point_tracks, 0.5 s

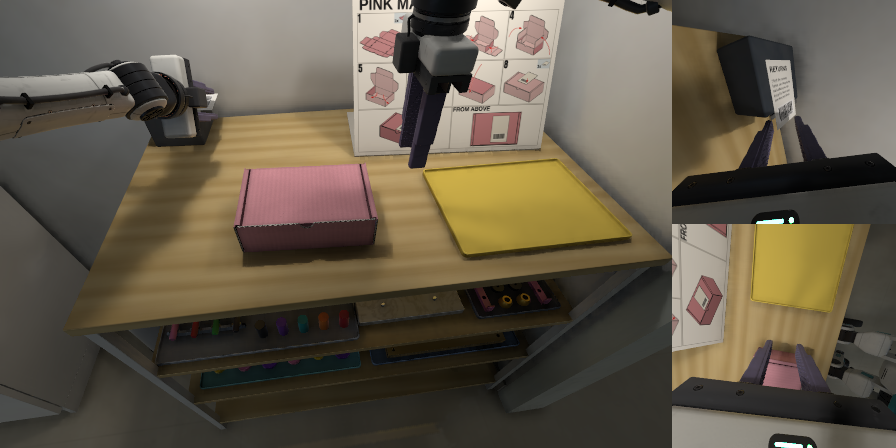R 118 -115 488, 0 67 75, 13 74 -66, 43. L -276 -260 688, 1 -30 96, -5 -95 -30, 40. Head -8 48. Camera 424, 0 -67 -74
0: (428.5, 67.6, 0.399)
1: (405.8, 136.7, 0.509)
2: (417.7, 160.7, 0.467)
10: (181.8, 98.9, 0.574)
11: (205.4, 88.2, 0.679)
12: (209.9, 117.7, 0.697)
head: (-0.139, 0.840)

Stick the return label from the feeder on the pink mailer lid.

0: (428.6, 68.1, 0.398)
1: (409.7, 144.8, 0.495)
2: (413.5, 152.6, 0.481)
10: (183.1, 99.0, 0.579)
11: (206.1, 88.2, 0.685)
12: (210.6, 117.4, 0.703)
head: (-0.139, 0.839)
